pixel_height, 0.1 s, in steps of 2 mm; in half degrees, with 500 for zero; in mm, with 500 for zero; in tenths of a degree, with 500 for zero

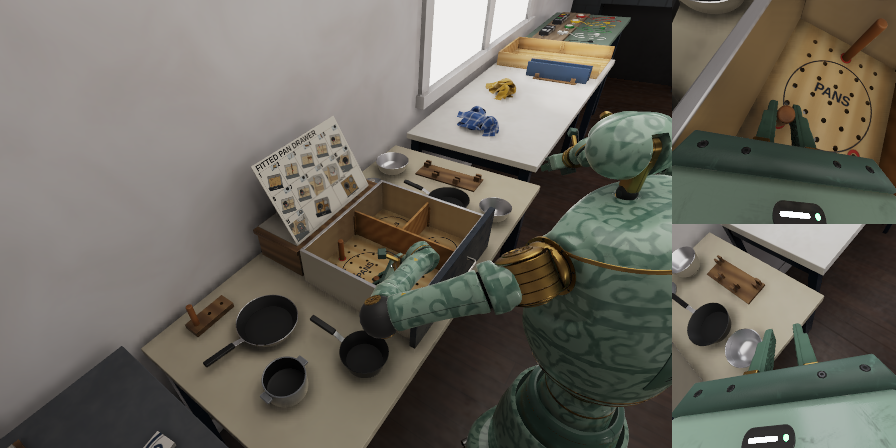R 687 820 1253, -13 68 72, 98 0 18, 26. L 45 962 882, -62 73 27, 40 0 92, 19. Base. Camera 1768, -5 63 78, 100 8 0

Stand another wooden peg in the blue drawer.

R548166474 L374283400500500500481 B500500500
